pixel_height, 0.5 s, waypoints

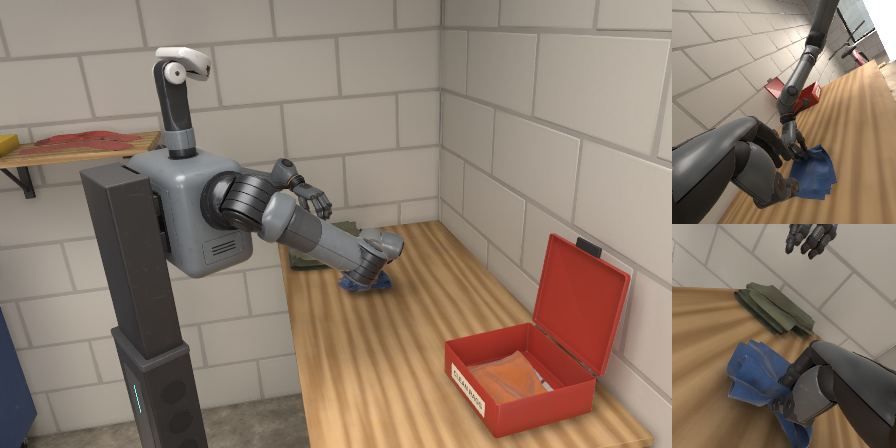R 69 808 1522, -5 99 16, -23 -16 96, 0, tips 16 33 124, 24 48 124, 6 49 125, -13 48 121. L -105 640 1655, 26 94 -24, -70 35 62, 25, tips 17 -26 123, 25 -67 124, 6 -67 124, -14 -67 121. Base. Camera 844, -2 37 93, 100 6 0

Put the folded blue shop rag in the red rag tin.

R368247141488501495500t507541478i498477487m500487492r500500500 L316219204500500500501t500500500i500499500m500500500r500500500 B500500500
